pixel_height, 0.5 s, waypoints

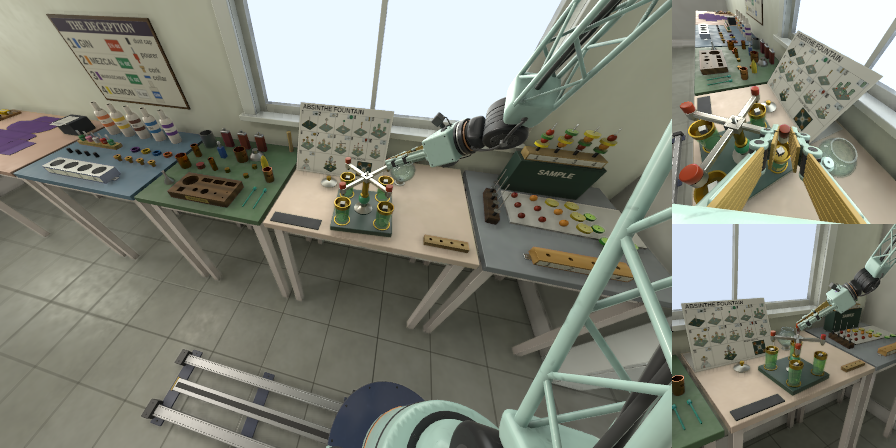R 208 449 692, -53 65 55, 72 -1 70, 20. Base. Camera 659, 0 75 66, 100 0 0

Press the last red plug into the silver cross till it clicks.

R394162205500500501512 B500500500
